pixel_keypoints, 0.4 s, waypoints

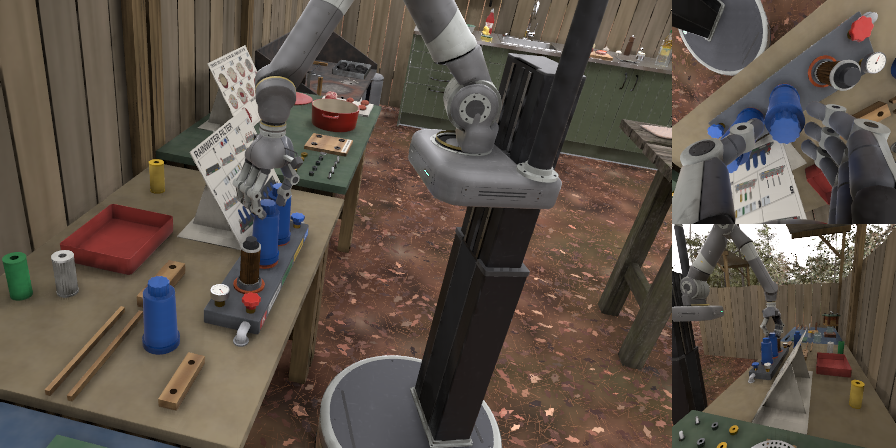R -165 -54 1307, -12 87 48, -74 24 -62, 55, tips 0 -40 175, 30 38 178, 0 39 178, -30 38 178. Base. Camera 813, 12 -87 -48

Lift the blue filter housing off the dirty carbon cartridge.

R435397499447470480417462519t500500500i500500500m500500500r500500500 B500500500
